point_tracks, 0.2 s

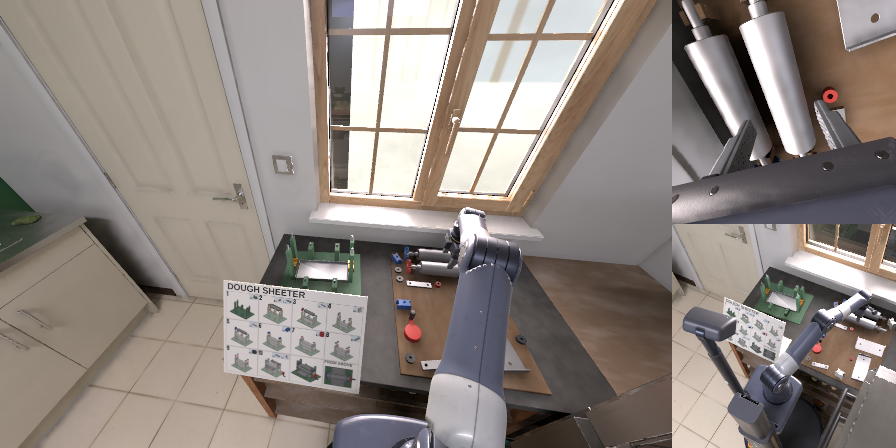R 458 140 915, 1 70 71, -12 71 -69, 67. Base. Camera 798, 0 -79 -61
0: (458.2, 238.2, 0.830)
1: (444.6, 248.9, 0.946)
2: (449.5, 266.3, 0.885)
base: (0.000, 0.000, 0.000)

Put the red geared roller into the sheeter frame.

0: (456.6, 242.2, 0.844)
1: (443.4, 252.2, 0.960)
2: (448.1, 269.6, 0.900)
